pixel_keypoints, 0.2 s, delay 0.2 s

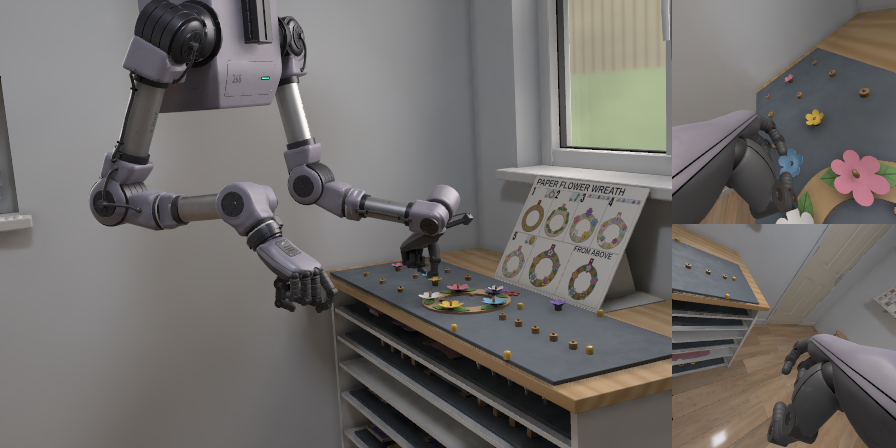R -55 156 1388, 7 98 16, 85 2 -52, 22, tips 15 21 109, 23 73 110, 5 43 74, -11 40 66, -27 37 59. L 223 132 1984, 7 98 16, 48 11 -87, 11, tips 15 -27 108, 22 -64 109, 5 -44 69, -12 -41 61, -27 -39 55. Base. Camera 519, -7 -98 -16

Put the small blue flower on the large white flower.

R463531500459630499477633501t500500500i500499500m500500500r500500499l500501499 L585517467592591469585588465t501498499i500501500m500500501r500500500l500500500 B500500500
